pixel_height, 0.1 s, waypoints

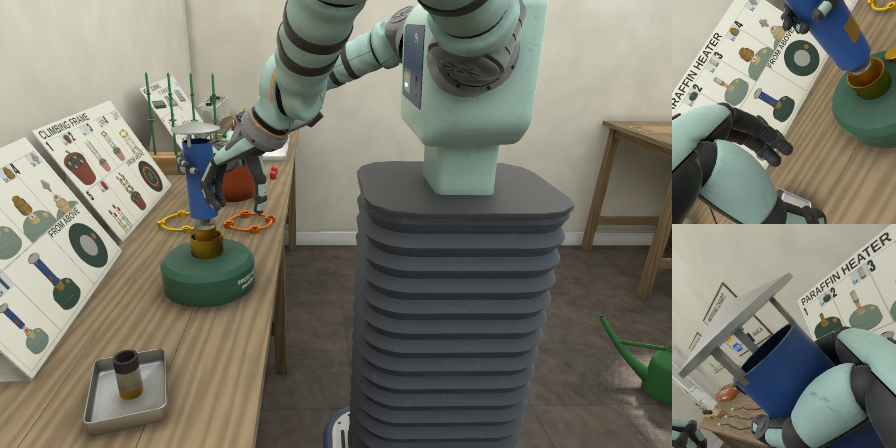R -233 240 808, 31 -2 -95, -95 -1 -31, 20, tips 14 21 103, 19 62 106, 6 46 105. L -139 253 664, 0 100 1, 96 0 -29, 49, tips 13 -8 105, 18 -70 105, 3 -70 105. Base. Camera 495, 1 39 92, 100 -2 0

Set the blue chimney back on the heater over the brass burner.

R201184221500500501484t501521495i500496500m498487494 L237202242500500500501t499500500i500500500m500500500 B501500499
